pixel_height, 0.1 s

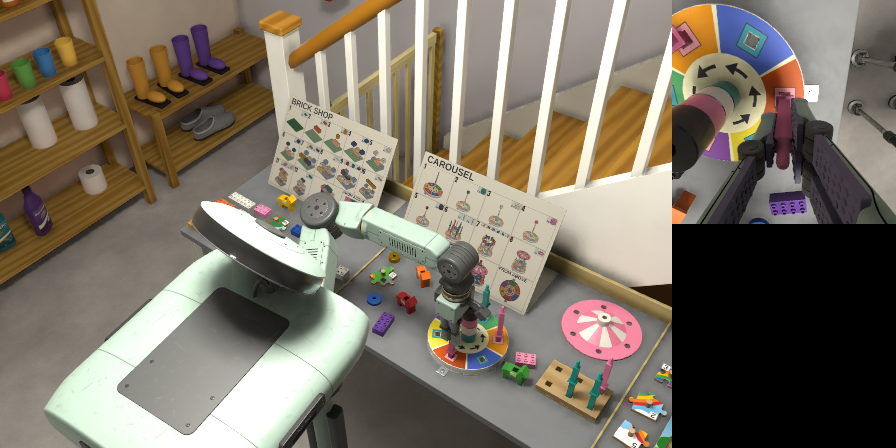R 193 1335 1060, 0 100 1, -64 1 -77, 11. Base. Camera 1448, -4 67 74, 100 6 0

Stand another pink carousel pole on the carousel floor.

R452333110500500500489
